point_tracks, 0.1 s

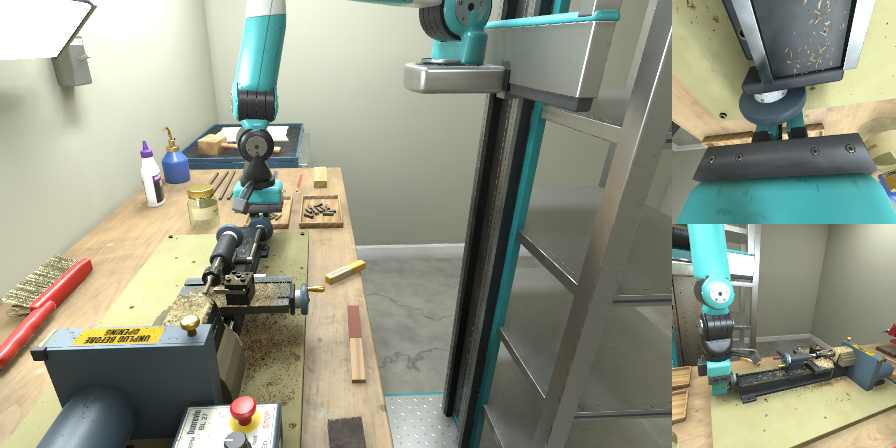R -159 13 865, 0 91 41, -100 1 -4, 9. Camera 385, 0 -91 -41
0: (256.5, 175.2, 0.816)
1: (267.6, 229.0, 0.865)
2: (253.8, 229.2, 0.864)

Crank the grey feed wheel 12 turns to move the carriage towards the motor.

0: (266.9, 170.8, 0.813)
1: (277.4, 225.0, 0.863)
2: (264.3, 225.2, 0.862)
